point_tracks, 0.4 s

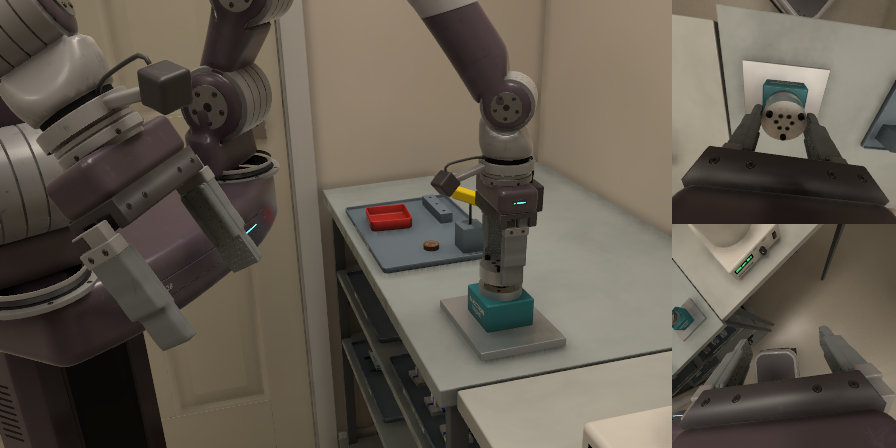R -94 47 488, 53 81 23, -33 45 -83, 94. L 225 55 897, 6 92 38, -13 -37 92, 57. Base. Camera 503, -7 -92 -38
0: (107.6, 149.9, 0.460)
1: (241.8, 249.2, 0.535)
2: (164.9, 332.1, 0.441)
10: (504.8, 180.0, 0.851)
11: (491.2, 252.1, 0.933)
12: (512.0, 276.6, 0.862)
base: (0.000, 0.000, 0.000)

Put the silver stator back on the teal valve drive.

0: (107.7, 150.1, 0.461)
1: (241.9, 249.4, 0.535)
2: (165.1, 332.2, 0.441)
10: (504.6, 181.6, 0.852)
11: (492.3, 254.9, 0.929)
12: (510.5, 276.5, 0.866)
